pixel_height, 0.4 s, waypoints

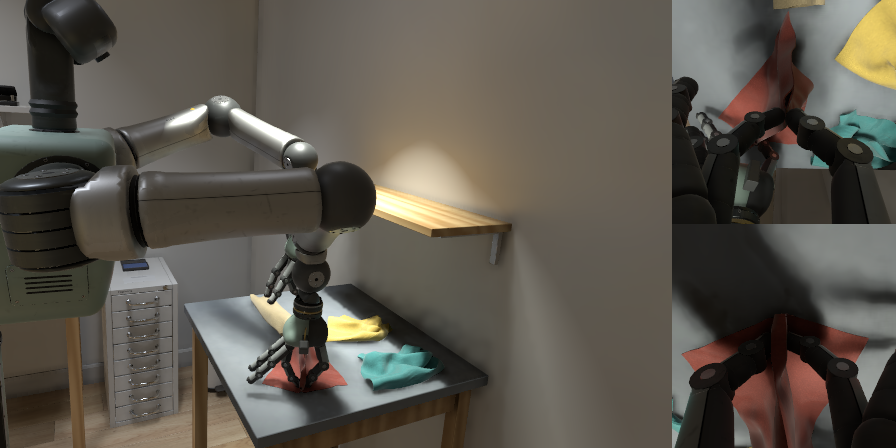R -36 541 902, -3 100 -1, -100 -3 -9, 1, tips 0 -14 145, 23 101 130, 0 4 147, -23 102 130. L -49 406 1053, 0 100 0, 90 0 43, 0, tips 0 10 145, 23 -77 145, 0 -7 147, -23 -84 143. Base. Camera 560, 2 22 98, 100 -7 0

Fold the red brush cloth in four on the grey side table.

R300380016500499500499t500518492i500498502m500473484r500497503 L302291154t500474485i500500500m500539472r500495497 B500501500
